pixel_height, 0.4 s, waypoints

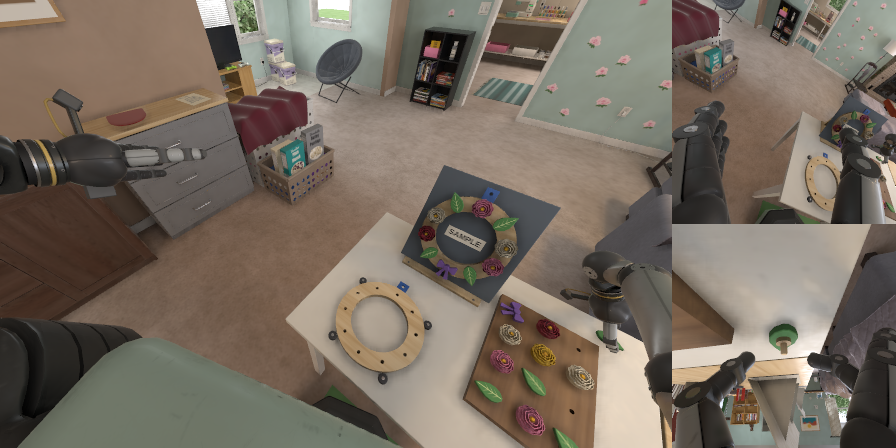R 755 678 215, 44 79 -43, 70 0 71, 57, tips 0 -42 141, 23 99 132, 0 32 132, -23 102 130. L -305 244 393, 49 43 76, 86 -34 -37, 126, tips 0 76 145, 23 -74 147, 0 -74 147, -23 -74 147. Base. Camera 709, 0 73 68, 100 0 0

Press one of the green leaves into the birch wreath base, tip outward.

R615335032500500500490t500508490i500503497m500498498r500500500 L172157465500500500500 B500500500
